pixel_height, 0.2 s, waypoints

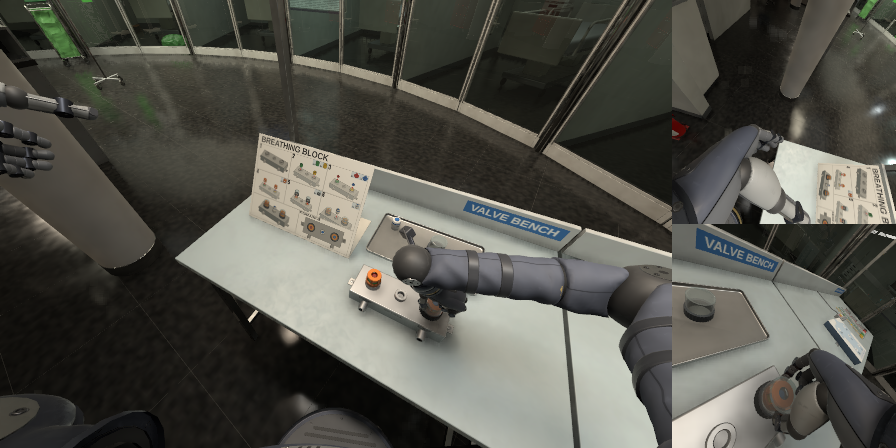R 245 573 270, 0 100 0, 100 0 3, 28, tips 7 17 124, 17 75 126, 6 45 63, -10 43 56, -22 42 51. L -364 152 311, 35 65 67, 90 -43 -5, 96, tips 15 12 123, 21 -106 124, 4 -106 125, -13 -107 122, -28 -104 102. Base. Camera 661, 0 73 68, 100 0 0

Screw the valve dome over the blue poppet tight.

R434302089500503500485t514517498i500484497m500500500r500500500l501499501 L060130508 B500500500
